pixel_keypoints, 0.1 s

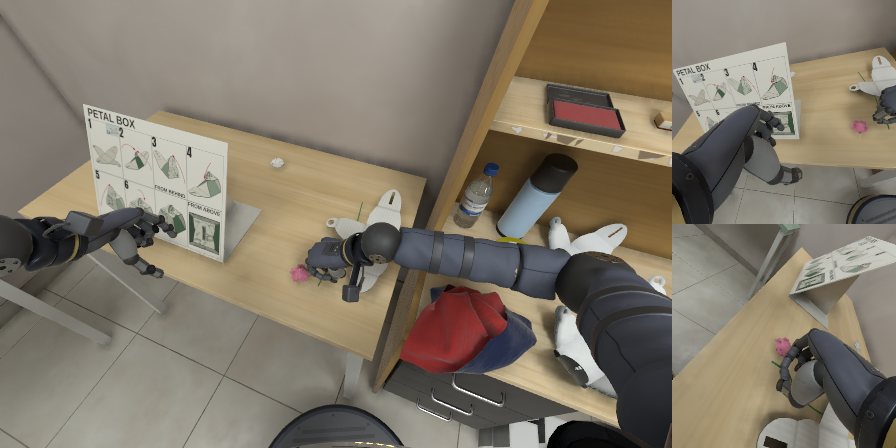R -30 126 691, -5 60 80, -92 -33 19, 0, tips 17 40 107, 19 52 109, 7 45 64, -10 43 57, -22 41 51. L -310 49 531, 34 57 75, 5 79 -62, 46, tips 15 -5 125, 15 -88 125, 6 -44 74, -10 -40 67, -22 -39 60. Base. Head -3 52. Camera 652, 0 -62 -79

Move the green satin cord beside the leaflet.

R472524509477568507469563509t501506497i501495497m500500499r500500500l501499500 L266479501322561504332519498t500500499i500500500m500500501r500500499l500500500 B500500500 E500500
